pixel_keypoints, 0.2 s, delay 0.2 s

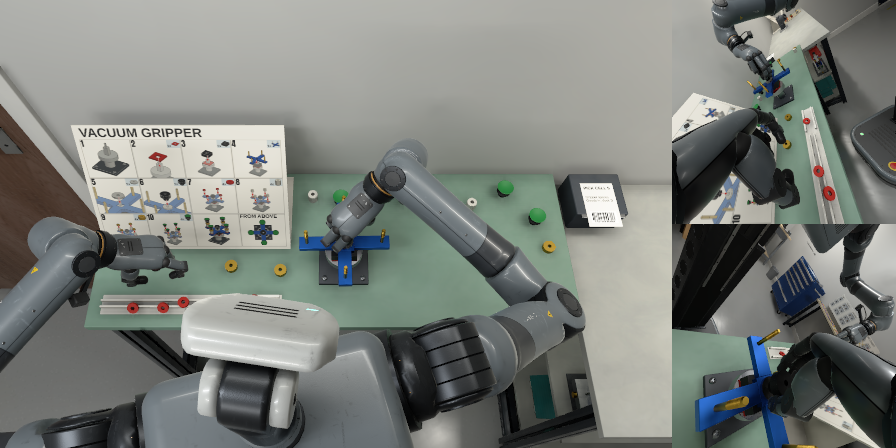R 17 24 1107, -22 32 92, -73 58 -37, 35, tips 17 19 124, 26 71 125, 6 70 125, -14 43 56. L -340 102 1054, 0 46 89, -94 30 -16, 23, tips 17 -19 108, 26 -74 109, 6 -43 75, -13 -40 66. Camera 1141, 0 -45 -89

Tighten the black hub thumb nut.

R507473500519498498495531496t500493500i501509500m500510500r500498508 L304539500311583500336571501t500500500i500500500m500500500r500500500
